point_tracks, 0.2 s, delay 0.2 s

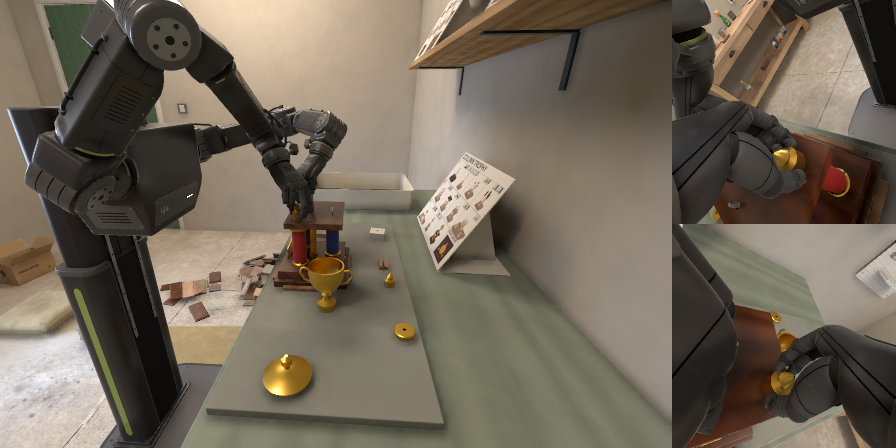R -91 -28 722, 0 93 37, 69 27 -67, 23, tips 12 22 104, 20 57 105, 4 57 105, -9 36 47, -18 35 43. L -82 -69 826, 0 93 37, 60 -30 75, 22, tips 14 -21 104, 21 -56 105, 4 -57 106, -8 -35 47, -19 -35 42. Base. Camera 440, 0 -93 -37
0: (293.8, 159.9, 0.677)
1: (291.2, 209.0, 0.737)
2: (302.0, 213.4, 0.708)
3: (0.012, 0.022, 0.104)
4: (0.020, 0.057, 0.105)
5: (0.004, 0.057, 0.105)
6: (-0.009, 0.036, 0.047)
7: (-0.018, 0.035, 0.043)
10: (302.7, 152.2, 0.781)
11: (309.6, 195.7, 0.841)
12: (299.0, 199.4, 0.810)
13: (0.014, -0.021, 0.104)
14: (0.021, -0.056, 0.105)
15: (0.004, -0.057, 0.106)
16: (-0.008, -0.035, 0.047)
17: (-0.019, -0.035, 0.042)
base: (0.000, 0.000, 0.000)

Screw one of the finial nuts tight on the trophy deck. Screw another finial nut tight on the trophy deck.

0: (294.5, 160.2, 0.678)
1: (287.1, 211.1, 0.724)
2: (306.8, 211.6, 0.721)
3: (0.012, 0.021, 0.104)
4: (0.020, 0.059, 0.105)
5: (0.004, 0.059, 0.105)
6: (-0.009, 0.035, 0.047)
7: (-0.018, 0.036, 0.043)
10: (302.9, 152.2, 0.780)
11: (304.6, 194.7, 0.849)
12: (304.8, 200.4, 0.801)
13: (0.013, -0.017, 0.104)
14: (0.020, -0.062, 0.105)
15: (0.004, -0.062, 0.106)
16: (-0.008, -0.034, 0.051)
17: (-0.018, -0.034, 0.045)
